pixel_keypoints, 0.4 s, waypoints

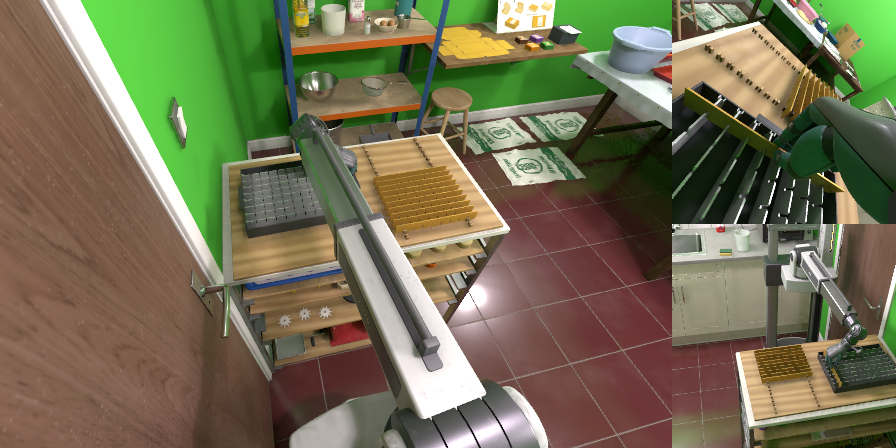R 26 -159 1069, 2 65 76, 98 -16 11, 0, tips 14 41 122, 23 53 121, 7 54 122, -8 28 64, -17 31 56. Base. Head -10 50. Camera 1673, 0 -64 -77

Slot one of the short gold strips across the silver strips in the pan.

R507386507504431506510429506t500501500i500500500m500500500r500500500l501500501 B500500500
